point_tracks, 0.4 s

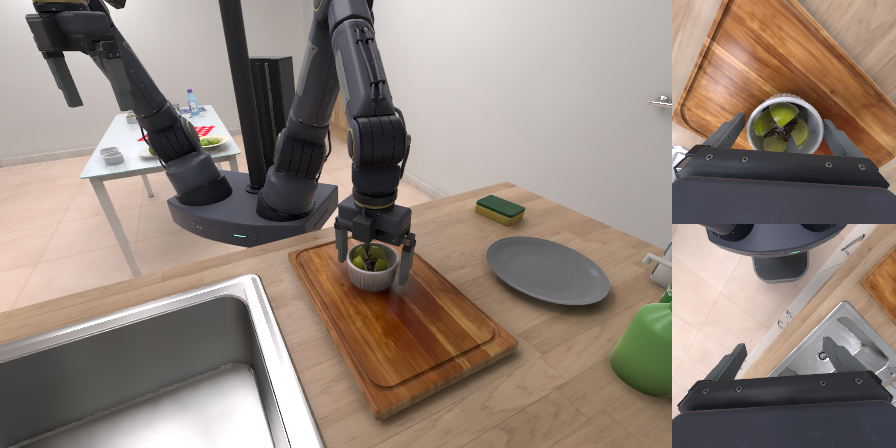R -390 -202 529, 2 85 52, 94 16 -31, 110. L 64 74 574, 3 85 52, 84 26 -47, 110. Camera 1318, -2 -85 -52
0: (63.7, 12.7, 0.466)
1: (70.6, 98.1, 0.549)
2: (126.6, 101.7, 0.509)
10: (373.3, 204.9, 0.512)
11: (405.4, 276.5, 0.544)
12: (340.0, 253.1, 0.605)

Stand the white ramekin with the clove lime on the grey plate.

0: (63.8, 12.7, 0.466)
1: (70.6, 98.2, 0.549)
2: (126.6, 101.7, 0.508)
10: (373.4, 204.9, 0.512)
11: (394.5, 272.7, 0.553)
12: (349.3, 256.6, 0.595)
